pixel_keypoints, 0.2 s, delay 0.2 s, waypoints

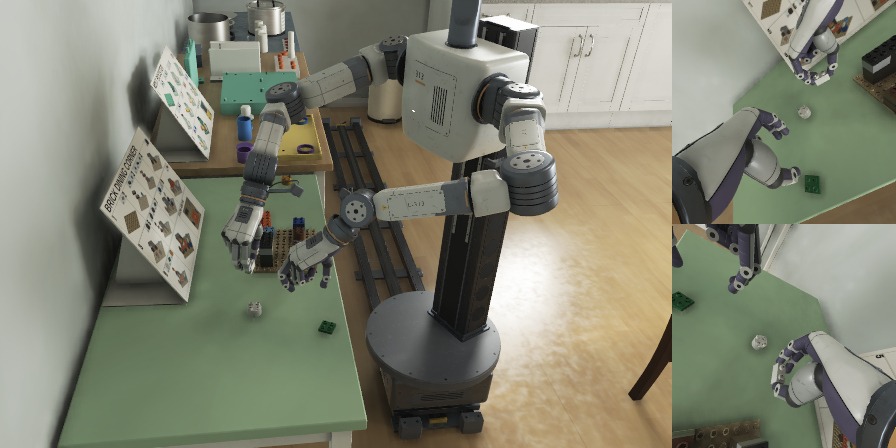R -203 90 1413, -2 85 53, -37 48 -79, 22, tips 14 27 124, 24 67 126, 6 61 123, -10 41 57, -21 41 52. L -62 128 1301, -3 84 54, 99 -3 11, 54, tips 15 -12 124, 23 -81 126, 7 -81 125, -10 -40 66, -22 -39 59. Base. Camera 918, 3 -84 -53

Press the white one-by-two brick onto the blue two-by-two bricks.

R414470500420532495414540505t505521494i498483495m500498500r500500499l500500500 L471518500489586500453588499t500500500m500500501r500500500l500500500 B500500500
